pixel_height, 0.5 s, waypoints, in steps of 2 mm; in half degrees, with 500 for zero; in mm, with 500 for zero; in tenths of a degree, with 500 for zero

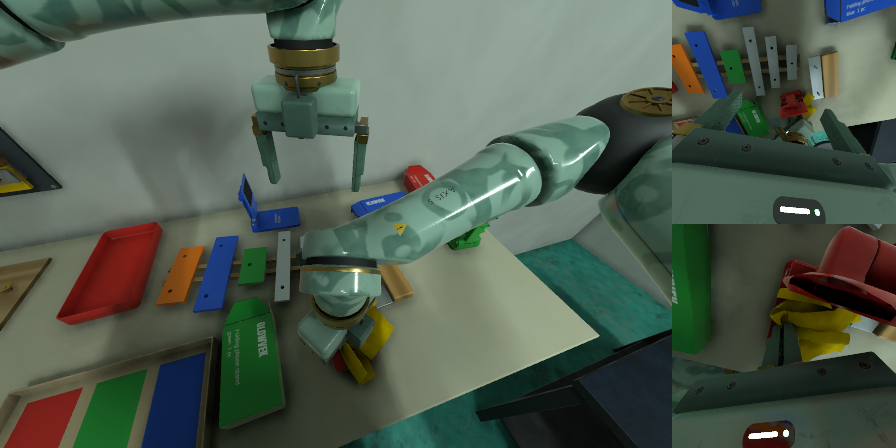R 5 393 129, 0 100 0, 65 0 76, 3. L -31 181 276, 0 100 0, 99 0 -16, 110. Base. Camera 1237, 0 71 71, 100 0 0

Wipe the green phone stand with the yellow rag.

R362350419499500500502 L314176528500500500500 B500500500
